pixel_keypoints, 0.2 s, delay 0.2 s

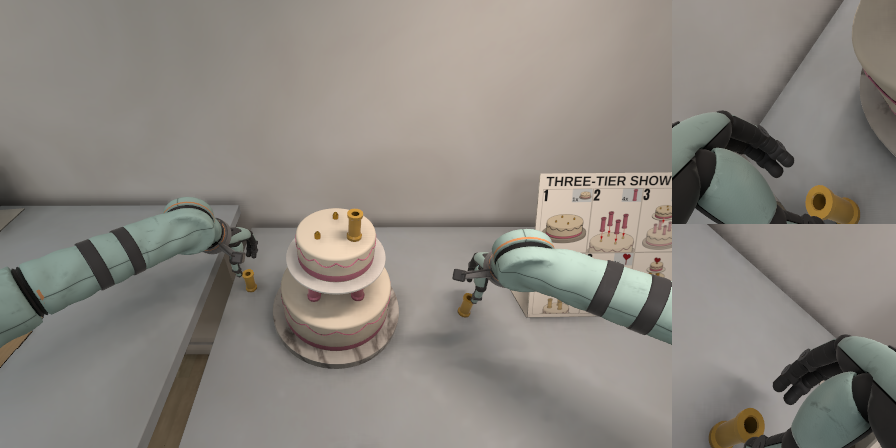R 278 129 618, 0 78 63, 25 -60 76, 40, tips 13 13 105, 18 66 105, 3 65 105. L -196 84 667, 0 78 63, -26 60 -75, 44, tips 13 -11 105, 17 -67 106, 4 -68 105. Base. Head 0 25. Camera 566, 0 -78 -63

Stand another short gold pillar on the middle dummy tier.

R648549541631623547630598526t500508500i500492500m500492500 L398491500403570504415542497t500500500i500500500m500500500 B500500500
